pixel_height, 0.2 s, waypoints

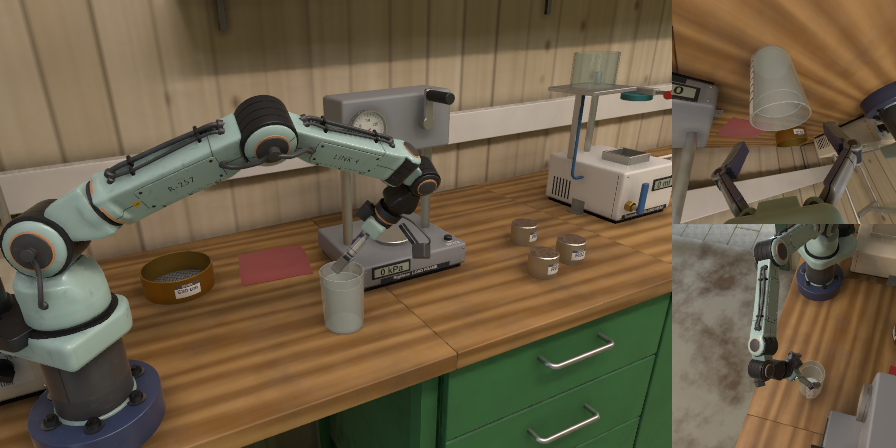R -1 372 751, -60 77 23, -36 0 -93, 89. Camera 510, -2 38 92, 100 5 0

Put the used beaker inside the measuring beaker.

R366223205500500500503
